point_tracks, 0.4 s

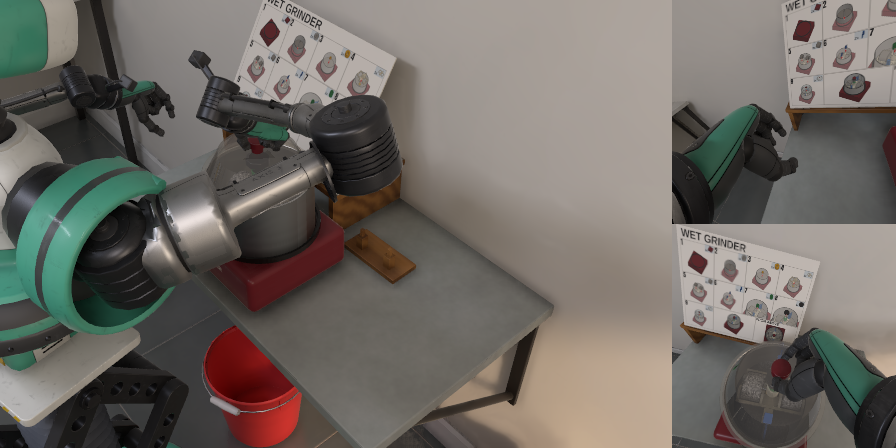R -145 -151 1293, -24 43 87, 84 -36 41, 15, tips 15 28 124, 15 70 125, 7 45 63, -10 42 56, -22 41 51. L -369 -221 1530, 42 63 66, -29 78 -56, 24, tips 15 -20 124, 15 -74 125, 6 -43 74, -10 -41 66, -21 -39 60. Base. Camera 1050, 0 -75 -67
0: (265.4, 102.2, 1.189)
1: (247.0, 143.4, 1.286)
2: (263.7, 137.5, 1.300)
3: (0.015, 0.028, 0.124)
4: (0.015, 0.070, 0.125)
5: (0.007, 0.045, 0.063)
6: (-0.010, 0.042, 0.056)
7: (-0.022, 0.041, 0.051)
10: (130.4, 78.5, 1.451)
11: (159.7, 128.0, 1.517)
12: (168.3, 113.8, 1.542)
13: (0.015, -0.020, 0.124)
14: (0.015, -0.074, 0.125)
15: (0.006, -0.043, 0.074)
16: (-0.010, -0.041, 0.066)
17: (-0.021, -0.039, 0.060)
base: (0.000, 0.000, 0.000)

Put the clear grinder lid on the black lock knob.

0: (265.8, 107.5, 1.195)
1: (251.0, 146.8, 1.295)
2: (260.6, 143.4, 1.303)
3: (0.017, 0.047, 0.118)
4: (0.018, 0.049, 0.119)
6: (-0.010, 0.042, 0.057)
7: (-0.021, 0.041, 0.050)
10: (130.3, 78.5, 1.451)
11: (159.6, 128.0, 1.517)
12: (168.3, 113.8, 1.542)
